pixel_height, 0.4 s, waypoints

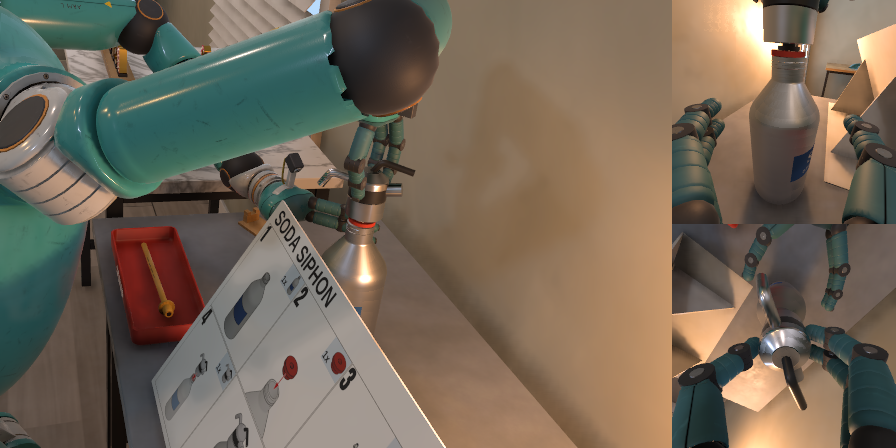R 98 372 847, 3 100 1, 46 -2 89, 42, tips 0 -30 145, 12 28 146, -12 29 146. L 67 487 884, 65 4 -76, -76 -1 -65, 125, tips 0 71 145, 12 -70 146, -12 -71 146. Base. Camera 646, 7 46 89, 99 -15 0

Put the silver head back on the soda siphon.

R366188264501517500485t500527490i500478493m500477493 L353287112500500500490t500494500i500505500m500505500
